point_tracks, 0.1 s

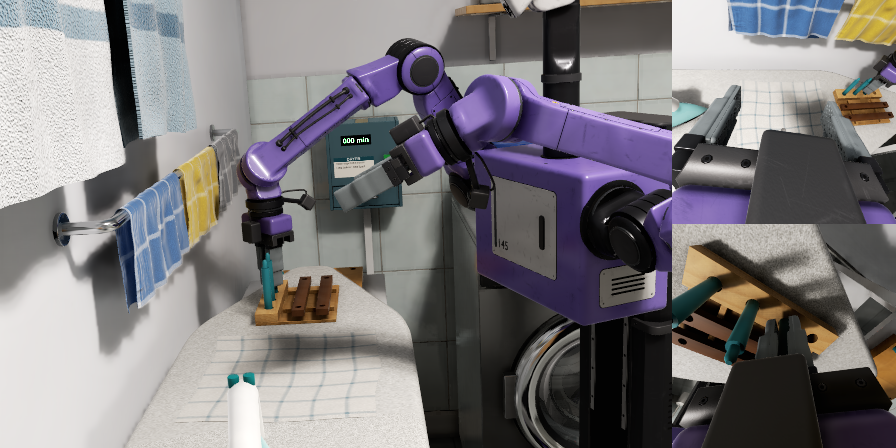R -120 101 1441, 7 97 23, -66 -13 74, 13. L 28 -45 1011, -82 45 35, 26 -24 93, 94. Base. Camera 612, -7 -97 -23
0: (264.8, 214.3, 1.414)
1: (275.7, 278.9, 1.429)
2: (265.0, 275.7, 1.453)
10: (436.2, 143.9, 0.970)
11: (366.3, 180.5, 1.065)
12: (345.6, 198.0, 0.958)
base: (0.000, 0.000, 0.000)

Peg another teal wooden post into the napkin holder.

0: (264.3, 207.9, 1.411)
1: (273.0, 272.0, 1.431)
2: (266.5, 270.2, 1.445)
10: (436.1, 143.9, 0.970)
11: (366.3, 180.5, 1.065)
12: (345.5, 198.0, 0.958)
